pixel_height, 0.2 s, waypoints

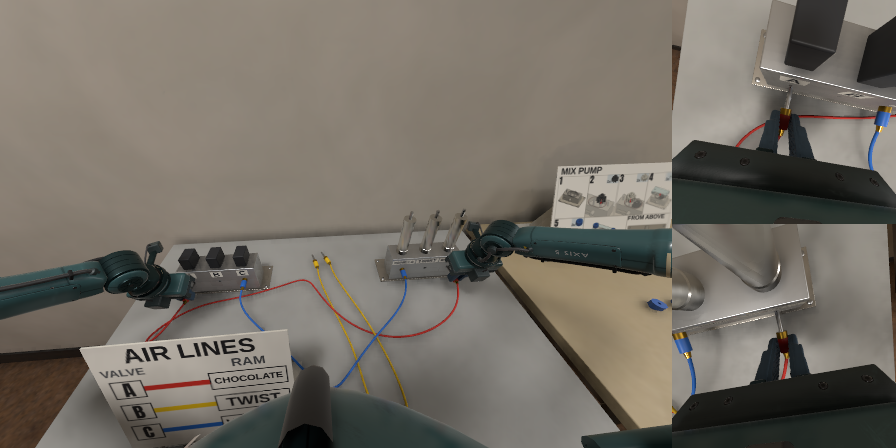R 340 520 400, -1 96 27, 100 -1 8, 14. L -395 520 337, -3 93 36, 100 1 8, 14. Base. Camera 579, 0 63 78, 100 0 0

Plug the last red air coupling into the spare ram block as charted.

R453274059500500500487 L186293059500500500486 B500500500
